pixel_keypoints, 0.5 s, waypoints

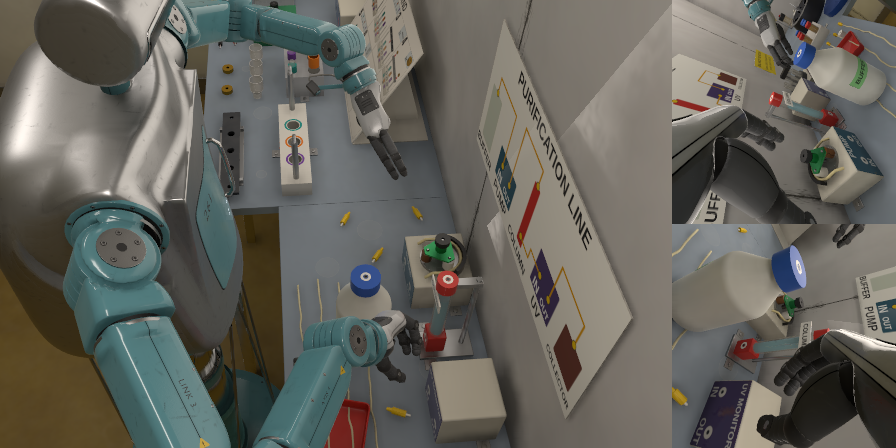R 109 219 1056, 43 69 58, 35 -72 60, 35, tips 15 22 124, 21 72 125, 4 71 125. L 100 -133 1274, 41 63 66, -22 -64 74, 96, tips 15 12 123, 21 -106 124, 4 -106 125. Base. Camera 1146, 1 -64 -77

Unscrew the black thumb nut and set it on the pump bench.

R538640501566726504573682504t500499500i500499500m500500500 L543349494553393494570444499t500491501i500509501m500510500 B502501498
